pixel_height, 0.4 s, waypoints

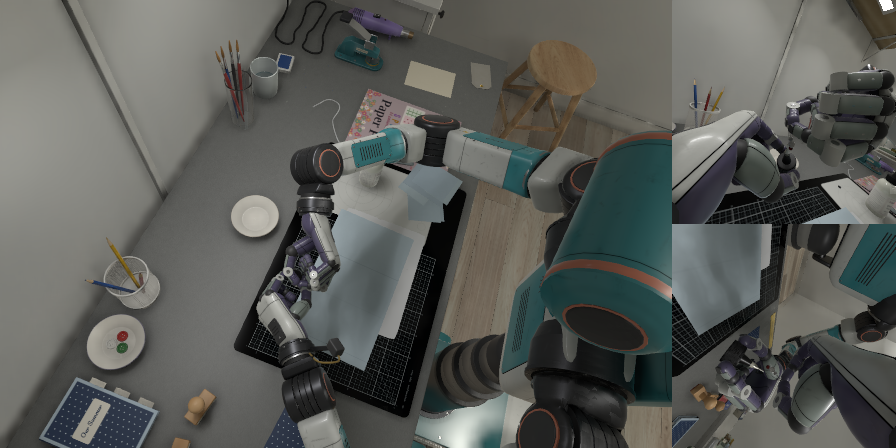R 9 746 233, -59 33 -73, 80 19 -56, 0, tips 18 41 104, 20 52 102, 6 32 73, -8 29 66, -17 31 59. L 8 805 278, 28 39 88, 88 26 -40, 7, tips 16 -27 122, 15 -65 122, 7 -33 75, -8 -29 68, -17 -31 61. Camera 945, 10 89 44, 99 -11 0

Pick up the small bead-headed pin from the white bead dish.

R293288198497501499500t501503498i501496497m500500501r500500499l501500501 L293275140500500500493t501495499i500505499m500500500r500500499l501499501
